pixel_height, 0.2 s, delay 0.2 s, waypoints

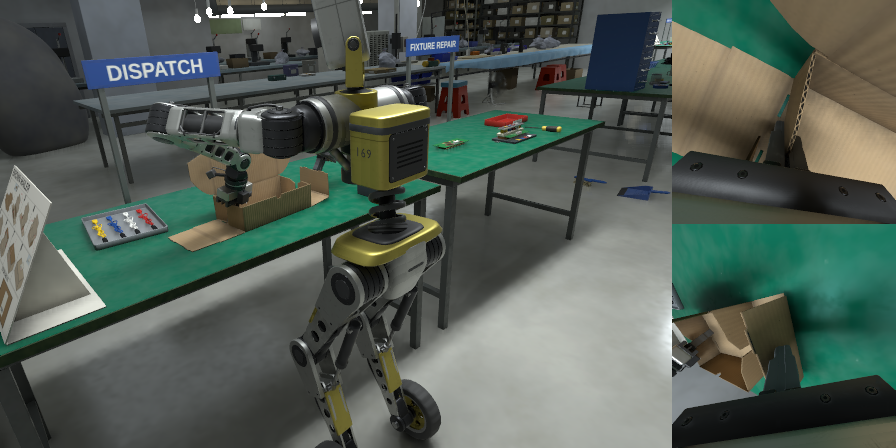R -97 481 1567, -40 82 -41, 58 57 59, 0. L -354 535 1306, -24 96 14, 51 0 86, 2. Base. Camera 552, -2 40 92, 100 4 0

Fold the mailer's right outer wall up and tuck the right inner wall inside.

R310166106509500491549 L231222004501500500498 B500500499
